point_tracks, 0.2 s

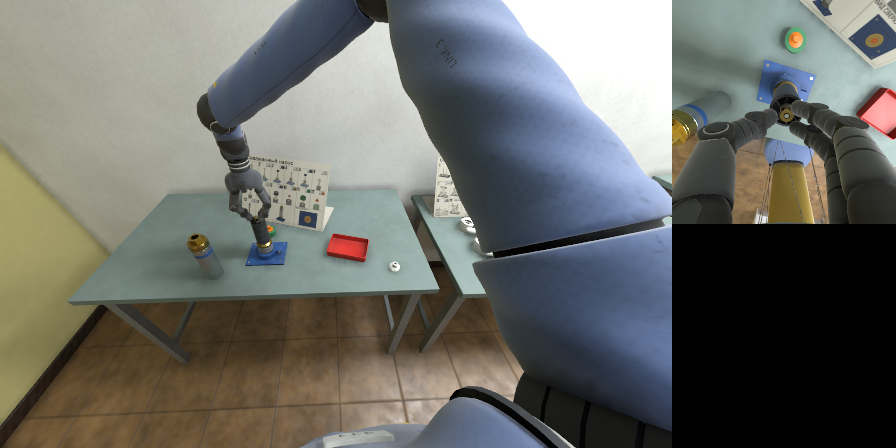R -286 -33 788, 0 75 66, 97 -17 19, 16, tips 0 -20 176, 15 18 177, -15 18 178. Base. Head -16 41. Camera 707, 0 -75 -66
0: (244.5, 184.0, 0.709)
1: (248.3, 214.4, 0.784)
2: (258.9, 212.8, 0.791)
3: (0.000, -0.020, 0.176)
4: (0.015, 0.018, 0.177)
5: (-0.015, 0.018, 0.178)
base: (0.000, 0.000, 0.000)
head: (-0.281, 0.716)

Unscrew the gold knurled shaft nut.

0: (244.7, 183.8, 0.711)
1: (249.1, 212.8, 0.792)
2: (258.8, 214.0, 0.787)
4: (0.015, 0.019, 0.177)
head: (-0.278, 0.717)
